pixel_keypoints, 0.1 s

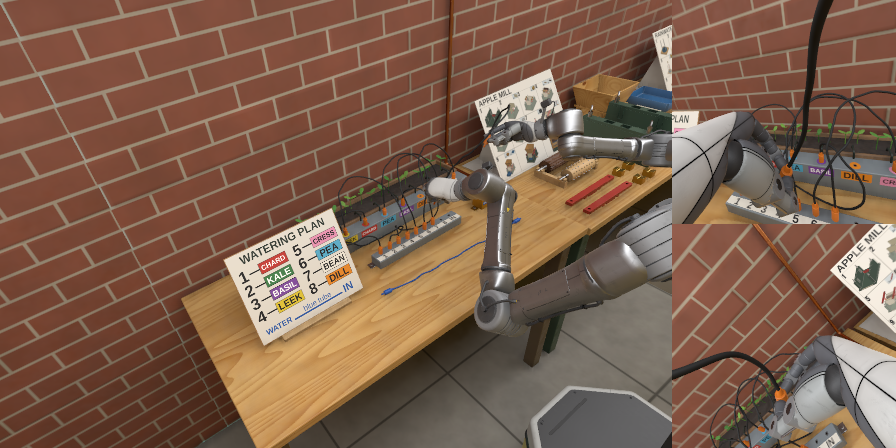R 486 -268 1371, -91 40 12, -5 -39 92, 2, tips 18 37 122, 20 63 124, 7 49 68, -11 47 60. L 322 -84 1362, 8 34 94, 92 33 -20, 2, tips 18 -38 122, 19 -63 124, 7 -49 67, -11 -47 59. Base. Camera 1003, -12 -79 -60

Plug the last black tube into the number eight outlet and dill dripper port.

R684351500649376503647374497t501511496i501492496m500500500r500500500 L605435500600461501597459499t501490496i501509496m500500500r500500500 B500500500
